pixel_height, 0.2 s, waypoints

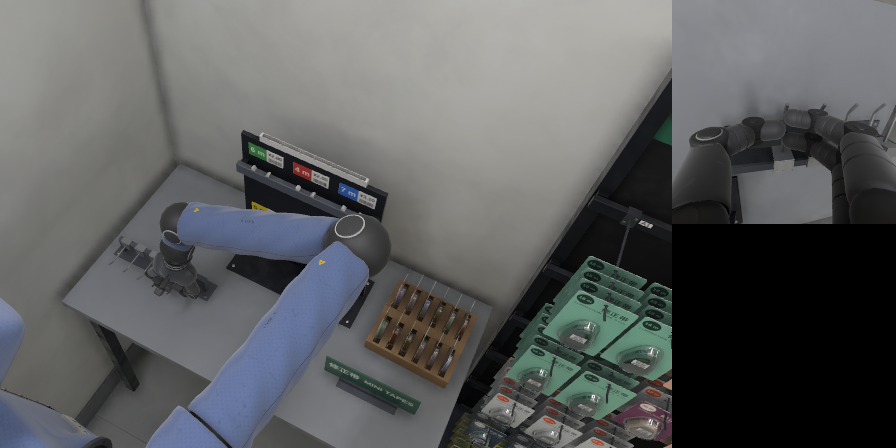R -307 1489 802, -17 98 13, -88 -21 43, 0, tips 0 -10 157, 15 9 160, -15 9 159. Base. Camera 1533, 6 82 56, 100 -8 0

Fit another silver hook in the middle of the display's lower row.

R173286044t500504498i500495498m500495498 B500500500
